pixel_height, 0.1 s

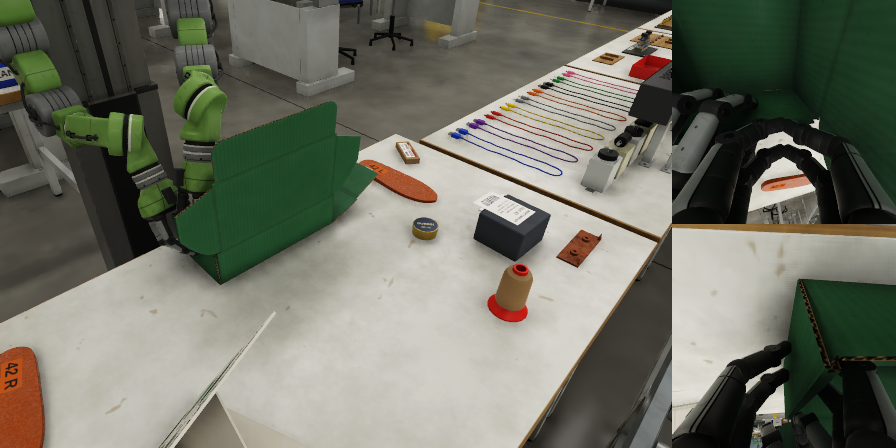R -282 619 735, 41 86 -29, 65 -5 76, 7, tips 18 2 146, 18 25 145, -18 21 145, -18 -1 146. L -248 563 703, -6 92 -39, 67 -26 -70, 0, tips 16 4 144, 18 -5 142, -18 -4 146, -18 5 146. Base. Camera 663, 2 60 80, 100 -3 0

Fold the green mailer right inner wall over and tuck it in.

R190249043500500500493t500505498i500496500m501493498r500510495 L199248067504501503501t502470480i500539470m500544461r500456462 B500500500
